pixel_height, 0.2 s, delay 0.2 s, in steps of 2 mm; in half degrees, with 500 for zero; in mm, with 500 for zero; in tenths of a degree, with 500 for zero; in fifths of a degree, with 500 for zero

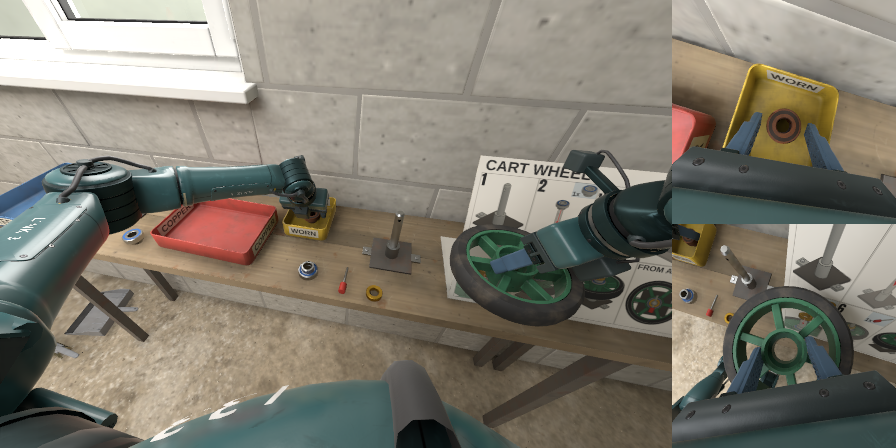R 277 306 248, -13 90 41, 95 0 31, 58. L -69 467 548, 7 87 49, 99 0 -15, 60. Base. Head 14 43. Camera 1303, 0 68 73, 100 0 0

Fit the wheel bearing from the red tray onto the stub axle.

R519258500500500500490 L307197444500499500500
